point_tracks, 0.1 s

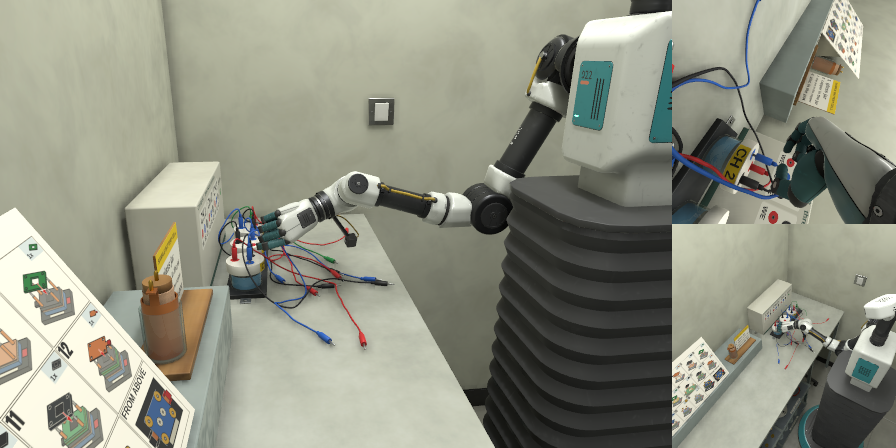R -169 40 1067, -90 30 32, -23 32 -92, 8, tips 17 30 106, 18 63 108, 6 43 74, -10 40 66, -22 39 59. Base. Camera 512, 0 -95 -33
0: (306.0, 224.5, 1.028)
1: (260.5, 238.9, 1.080)
2: (255.7, 243.4, 1.054)
3: (0.017, 0.030, 0.106)
4: (0.018, 0.063, 0.108)
5: (0.006, 0.043, 0.074)
6: (-0.010, 0.040, 0.066)
7: (-0.022, 0.039, 0.059)
base: (0.000, 0.000, 0.000)

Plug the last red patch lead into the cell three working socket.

0: (303.8, 225.4, 1.029)
1: (258.6, 239.6, 1.082)
2: (253.5, 244.4, 1.054)
3: (0.017, 0.029, 0.106)
4: (0.018, 0.064, 0.108)
5: (0.005, 0.043, 0.074)
6: (-0.010, 0.039, 0.066)
7: (-0.022, 0.039, 0.060)
